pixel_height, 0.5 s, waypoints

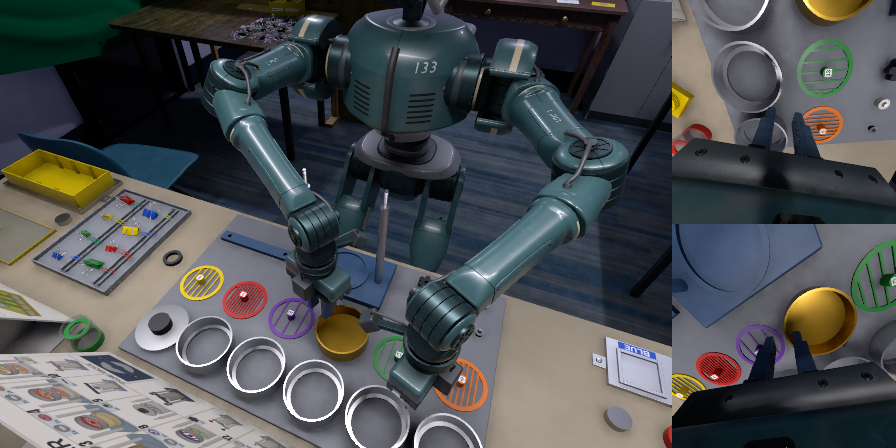R -41 604 395, 0 100 0, 74 0 -67, 24. L 111 586 235, 0 100 1, 67 -1 75, 24. Base. Camera 672, -1 70 71, 100 2 0

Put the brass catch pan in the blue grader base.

R322315038500499500488 L416388086 B500500500
